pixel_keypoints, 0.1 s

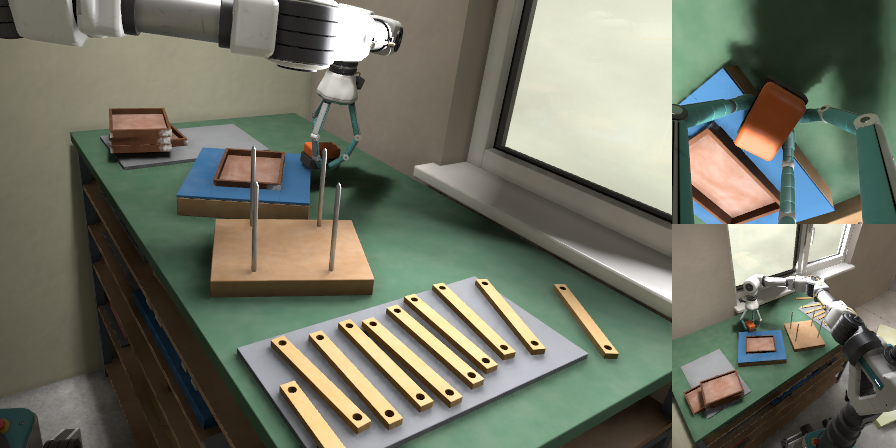R -26 -135 1252, -19 86 47, 45 50 -74, 39, tips 0 -43 198, 11 13 196, -11 13 195. Base. Camera 1290, 8 -89 -44

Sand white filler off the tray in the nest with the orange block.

R494336472478409468489422478t500539490i505474496m495475496 B500500500
